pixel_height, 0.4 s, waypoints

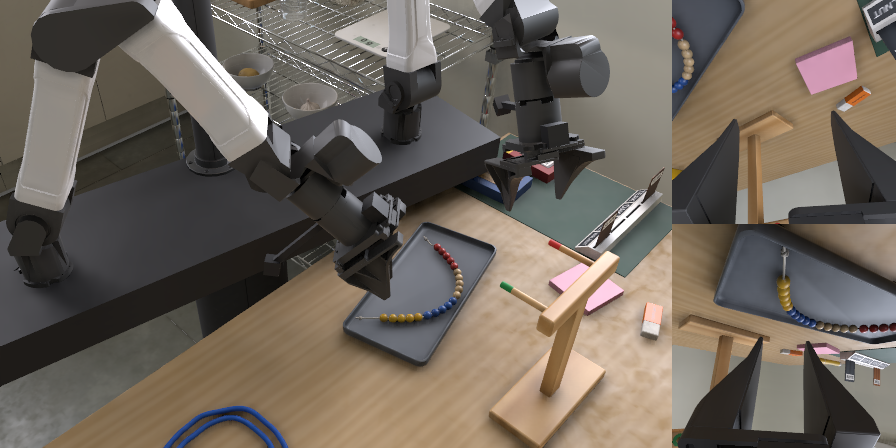R 61 677 678, 72 69 -11, 13 2 99, 34. L 278 614 787, 17 89 -42, 96 -7 26, 75. Camera 749, 0 64 77, 100 0 0

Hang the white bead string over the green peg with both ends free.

R400312017502494500500
